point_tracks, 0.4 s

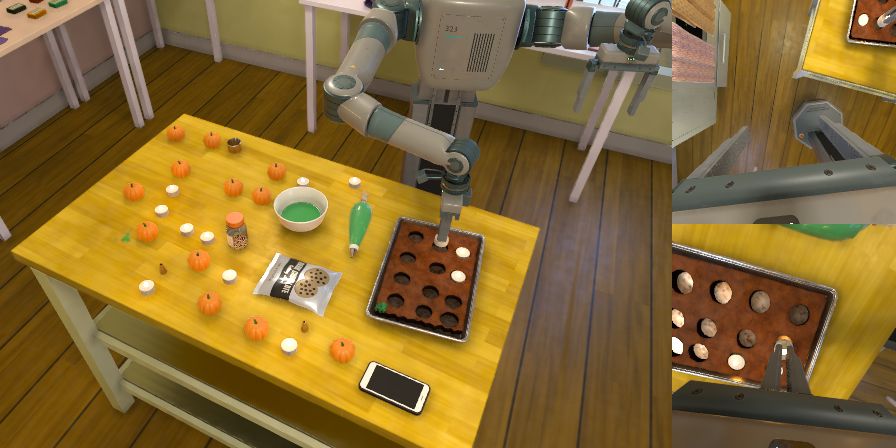R 282 27 1413, -2 70 71, 20 -69 69, 8. L 698 -301 1386, -2 71 71, -100 -6 4, 128. Base. Camera 1075, 2 -71 -71
0: (449.5, 200.0, 1.328)
1: (441.3, 237.1, 1.403)
2: (442.0, 229.6, 1.423)
10: (622.0, 65.0, 1.301)
11: (574.7, 105.8, 1.389)
12: (632.6, 108.9, 1.383)
base: (0.000, 0.000, 0.000)

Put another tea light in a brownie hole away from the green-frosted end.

0: (449.1, 203.4, 1.336)
1: (441.0, 240.1, 1.411)
2: (441.7, 232.9, 1.430)
10: (622.1, 65.1, 1.301)
11: (574.8, 105.8, 1.389)
12: (632.6, 109.0, 1.383)
